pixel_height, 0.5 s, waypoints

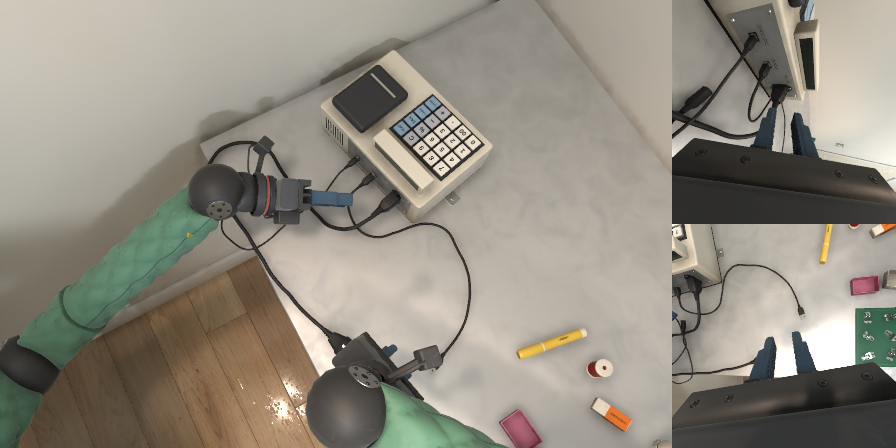R 82 835 66, 35 89 30, 65 0 -76, 24. L 5 913 337, 93 36 7, 37 -89 -26, 22. Camera 1005, 0 95 31, 100 0 0

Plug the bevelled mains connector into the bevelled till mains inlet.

R397361170 L306195178496500555500
